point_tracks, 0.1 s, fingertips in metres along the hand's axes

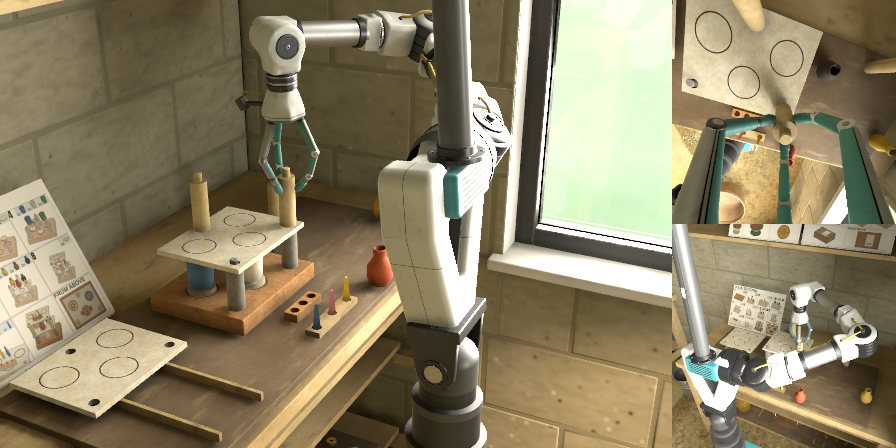R -99 -76 1772, 2 90 43, 65 -34 68, 28, tips 0 -20 198, 19 11 199, -17 11 199. Base. Camera 887, -2 -91 -41
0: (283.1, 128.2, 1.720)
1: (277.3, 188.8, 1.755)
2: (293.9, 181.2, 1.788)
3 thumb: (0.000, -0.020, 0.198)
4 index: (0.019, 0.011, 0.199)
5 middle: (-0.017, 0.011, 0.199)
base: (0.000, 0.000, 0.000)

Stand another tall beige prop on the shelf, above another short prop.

0: (283.0, 128.0, 1.720)
1: (276.7, 188.8, 1.754)
2: (294.4, 180.7, 1.789)
3 thumb: (0.000, -0.022, 0.199)
4 index: (0.020, 0.012, 0.199)
5 middle: (-0.019, 0.012, 0.199)
